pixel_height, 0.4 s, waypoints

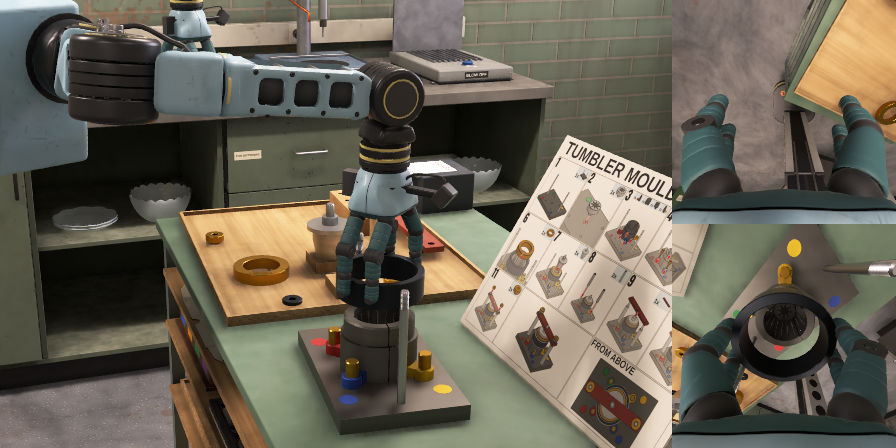R 58 434 1084, -1 100 0, -51 0 -86, 96, tips 20 -56 132, 19 56 132, -19 56 132, -19 -57 132. L -267 329 1760, 0 100 0, 68 0 -73, 112, tips 19 66 131, 19 -66 131, -19 -66 131, -19 66 131. Base. Camera 576, 0 32 95, 100 -1 0

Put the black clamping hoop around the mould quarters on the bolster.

R379283129499500499485t499524502i500462500m500461500r500539500 L188081247 B500500500
